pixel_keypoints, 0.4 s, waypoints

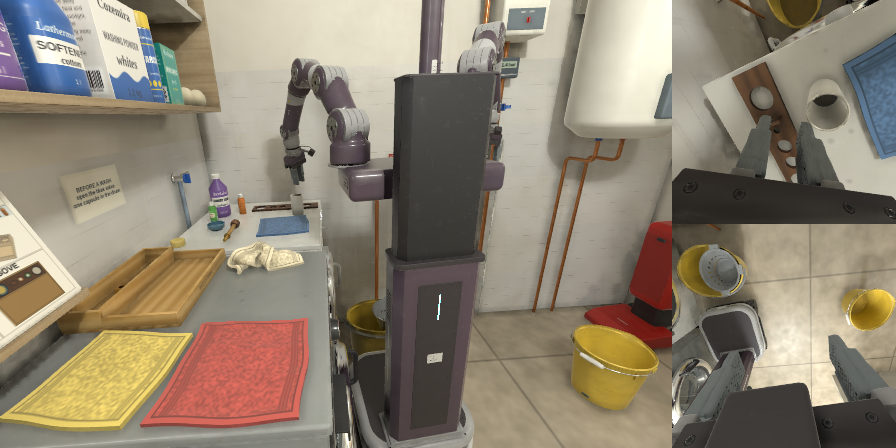R 620 -259 1257, 4 94 34, 99 -9 12, 94. L -169 -198 1363, 11 85 52, -50 50 -71, 29. Base. Camera 416, -4 -94 -34

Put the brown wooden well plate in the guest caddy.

R649362500 L456401531455440534465436522 B500500500
